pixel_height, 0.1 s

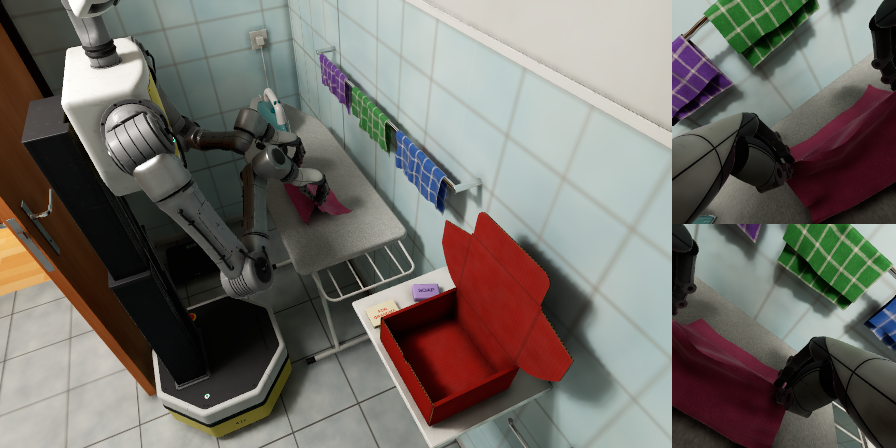R -118 901 1043, 7 100 3, 92 -8 38, 0, tips 18 48 132, 25 61 135, 7 59 134, -11 57 131. L -199 902 1237, 7 100 3, -92 8 -39, 0, tips 18 -48 132, 25 -61 135, 6 -60 134, -11 -57 131. Base. Camera 999, -4 70 71, 100 6 0

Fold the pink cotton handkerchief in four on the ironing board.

R314194112500500499500t501513494i498490496m500498499r500499500 L293160109500500499500t501486494i498511496m500503499r500500500 B500500500
